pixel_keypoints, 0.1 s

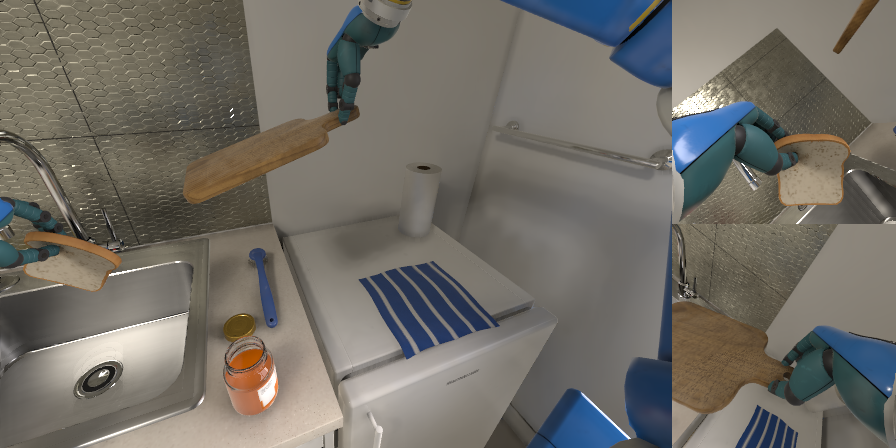R 4 -173 430, -13 88 45, -35 -47 81, 11, tips 15 29 123, 15 65 125, 7 45 63. L -405 25 389, -6 27 96, 7 96 -26, 7, tips 15 -35 124, 21 -56 125, 4 -58 125. Base. Camera 513, 0 -87 -50

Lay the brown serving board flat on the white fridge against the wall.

R514194498503334507499331486t507543477i509456475m500500500 L120488497213536500216513497t500499500i500500500m500500500 B508440500
